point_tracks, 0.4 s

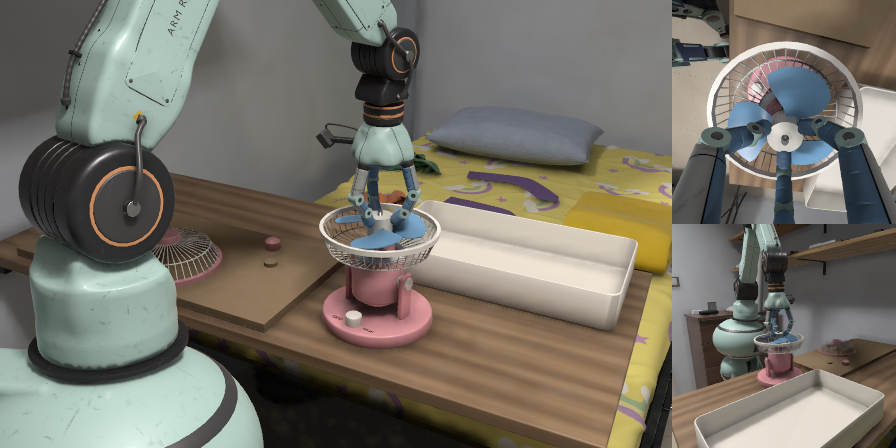R 69 -15 1106, 0 91 41, 73 -28 62, 32, tips 0 -24 146, 22 13 146, -20 11 146. Base. Camera 628, 0 -91 -41
0: (381.6, 139.5, 1.057)
1: (367.8, 218.0, 1.090)
2: (390.8, 209.0, 1.122)
3: (0.000, -0.024, 0.146)
4: (0.022, 0.013, 0.146)
5: (-0.020, 0.011, 0.146)
base: (0.000, 0.000, 0.000)

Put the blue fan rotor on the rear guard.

0: (381.5, 142.3, 1.058)
1: (370.6, 219.4, 1.096)
2: (388.0, 212.5, 1.120)
3: (0.000, -0.025, 0.146)
4: (0.023, 0.013, 0.146)
5: (-0.021, 0.012, 0.146)
